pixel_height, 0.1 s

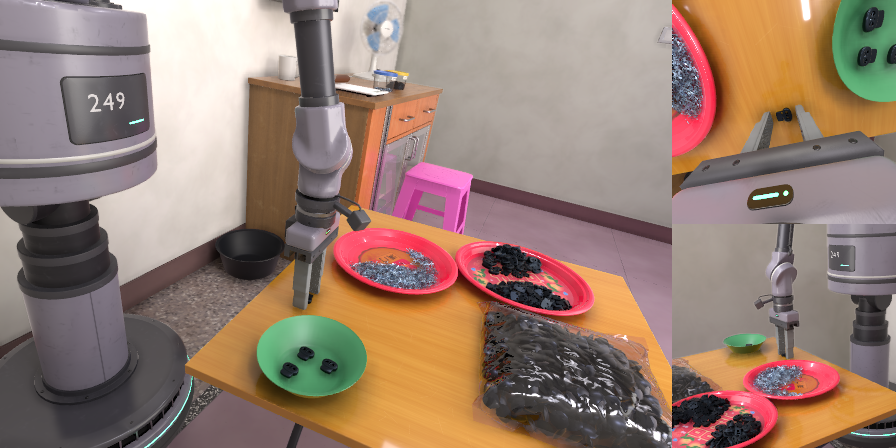R -1 413 576, 0 100 0, -37 0 -93, 41. Camera 426, 5 43 90, 99 -12 0

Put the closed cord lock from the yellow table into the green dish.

R306292013500499500475
